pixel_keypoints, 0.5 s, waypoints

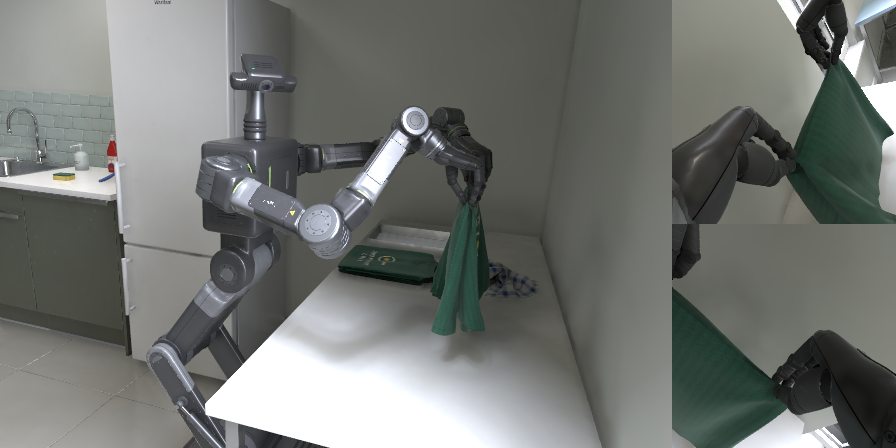R 307 -58 1121, 21 95 24, 97 -19 -13, 0, tips 13 35 124, 21 49 125, 3 51 128, -13 47 121, -28 49 109. L 369 -108 1314, 7 100 2, -41 1 91, 0, tips 14 -38 125, 22 -49 125, 8 -51 125, -13 -47 122, -28 -49 109. Base. Camera 1450, 4 -96 -26

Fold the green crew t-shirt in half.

R625362491631439491637438492t508541478i497476488m503484491r500500501l500500500 L634353493634419493639418493t507459477i497523488m497512494r500500500l500499500
